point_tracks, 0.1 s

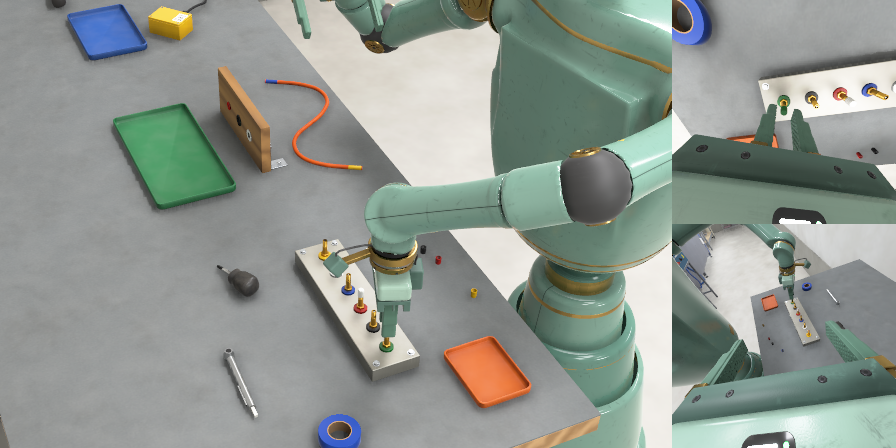R 11 -322 1822, 21 91 -35, -97 14 -22, 110. L 77 146 1664, -2 77 63, -5 -63 77, 22. Camera 1238, 1 -78 -63
0: (326.4, -36.2, 1.864)
1: (379.9, 21.2, 1.836)
2: (302.7, 29.0, 1.807)
10: (390.7, 260.1, 1.589)
11: (385.4, 311.2, 1.681)
12: (387.9, 330.9, 1.648)

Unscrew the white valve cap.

0: (326.4, -36.2, 1.864)
1: (379.8, 21.1, 1.836)
2: (302.7, 28.9, 1.808)
10: (387.7, 246.5, 1.586)
11: (382.4, 298.4, 1.678)
12: (385.3, 317.9, 1.646)
